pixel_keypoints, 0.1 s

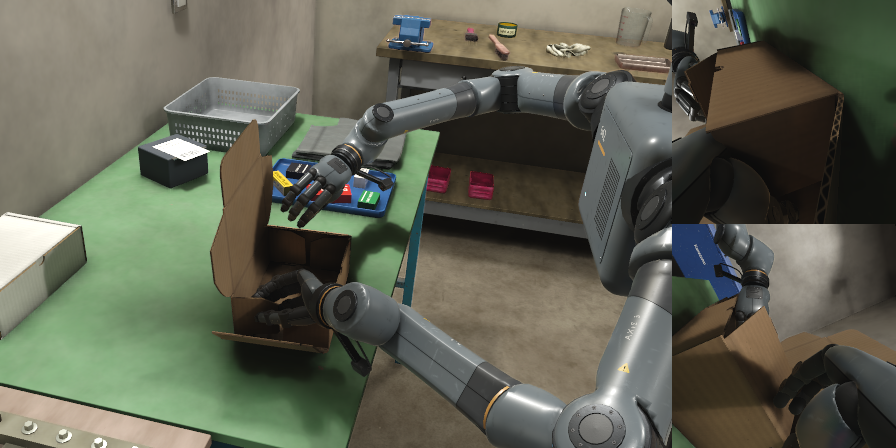R -63 -11 1235, -64 77 6, -13 -3 -99, 41, tips 17 17 124, 26 71 124, 6 77 125, -15 78 121. L -112 143 1050, -89 30 33, -17 47 -87, 0, tips 15 -37 123, 24 -52 125, 6 -52 123, -13 -51 121. Base. Camera 1548, 5 -87 -49

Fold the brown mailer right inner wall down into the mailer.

R504433494466507497461506492t500500500i501509501m500500500r500500500 L495610503427644502430633502t505482493i499512495m500503499r500502499 B500500500
